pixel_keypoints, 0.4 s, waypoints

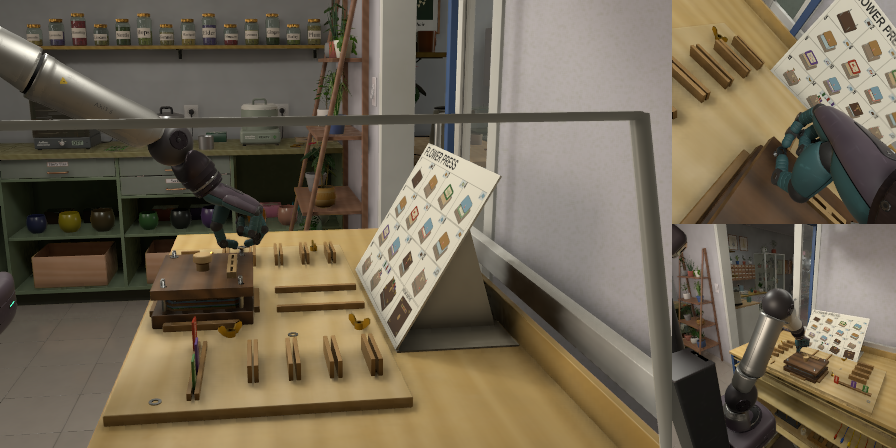R -172 48 1286, 3 97 24, 95 -11 30, 4, tips 18 33 107, 19 58 108, 7 44 64, -10 42 57, -22 42 52. Base. Camera 427, -1 -97 -23

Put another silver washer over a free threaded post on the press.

R402451502402548502412545501t501503498i500496498m500500500r501499501l500500500 B501501500
